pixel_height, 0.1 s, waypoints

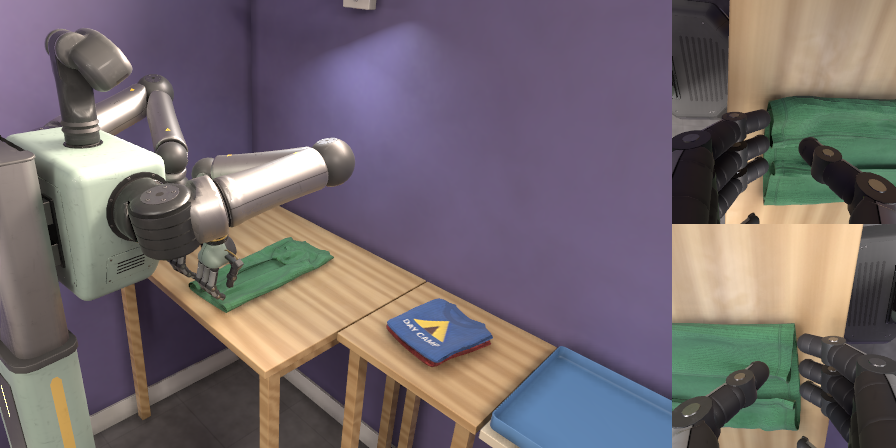R -243 715 1102, 5 99 14, -65 14 -75, 24, tips 0 -22 145, 23 20 147, 0 20 146, -23 20 146. L -336 715 1190, 13 99 7, 64 -14 76, 24, tips 0 22 145, 23 -20 147, 0 -20 147, -23 -20 147. Base. Camera 788, 3 43 90, 100 -6 0

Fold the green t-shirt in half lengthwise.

R222288065500500500502t500500500i500500500m500500500r500501500 L194269064500501500502t500500500i500500500m500499500r500500500 B500500500
